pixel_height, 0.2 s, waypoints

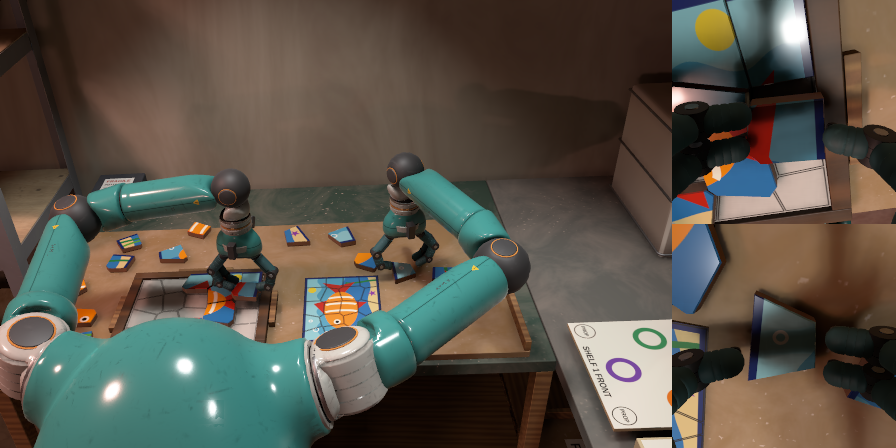R 109 861 1146, 0 100 2, 97 0 26, 47, tips 0 -32 130, 12 32 130, -12 31 130. L -217 839 1058, 1 100 -1, 97 -1 -24, 42, tips 0 32 130, 12 -26 130, -12 -28 131. Base. Camera 900, -2 55 84, 100 4 0

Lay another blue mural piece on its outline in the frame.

R402267034500500500501t500499500i500500500m500500500 L245288058500495500485t500491496i500507498m500509497 B500500500
